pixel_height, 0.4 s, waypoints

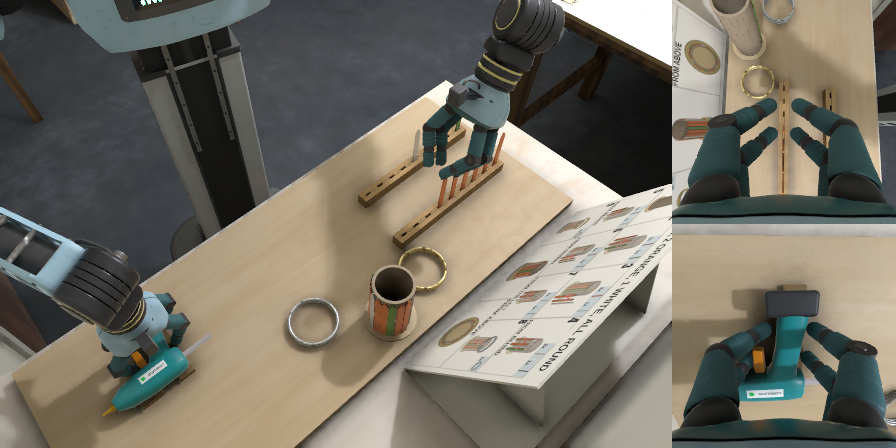R -288 733 309, -6 99 13, 75 -4 65, 36, tips 19 -20 131, 19 31 132, -19 27 131, -19 -41 131. L 144 621 537, -41 84 -36, -66 0 75, 14, tips 19 15 131, 19 -15 131, -19 -15 131, -19 15 131. Base. Camera 777, -2 82 57, 100 3 0

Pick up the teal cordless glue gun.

R151340044500500500480t500508498i500492498m500493498r500507500 L444163156500500500499t500500500i500500500m500500500r500500500 B500500500
